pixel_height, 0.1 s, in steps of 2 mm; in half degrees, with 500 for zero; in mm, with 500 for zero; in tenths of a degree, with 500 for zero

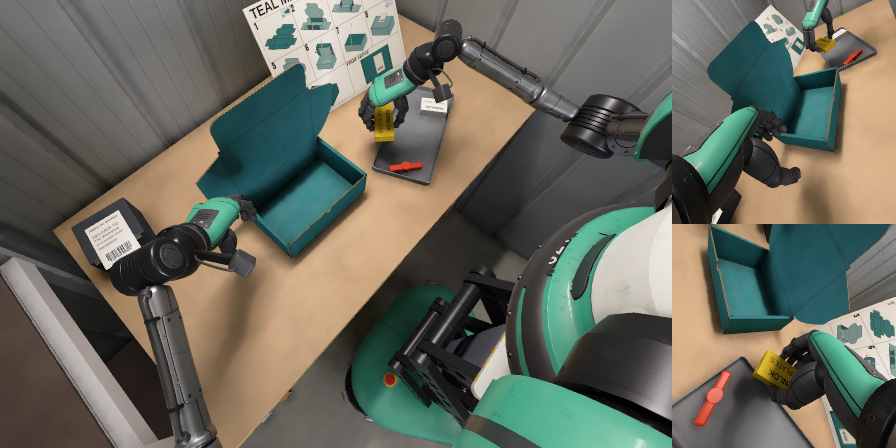R 106 599 545, 5 100 2, -100 5 -2, 41, tips 15 17 124, 21 74 126, 4 74 125, -12 73 122, -28 90 109. L -170 543 235, 12 99 8, -11 10 -99, 60, tips 15 -10 124, 21 -84 125, 4 -84 125, -12 -85 122, -27 -87 109. Base. Camera 1504, -1 90 43, 100 1 0

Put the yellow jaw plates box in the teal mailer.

R375125456500481500485t499505500i500498500m500498500r500499500l500500500 L244234481500500500501t500500500i500500500m500500500r500499500l500500500 B500500500
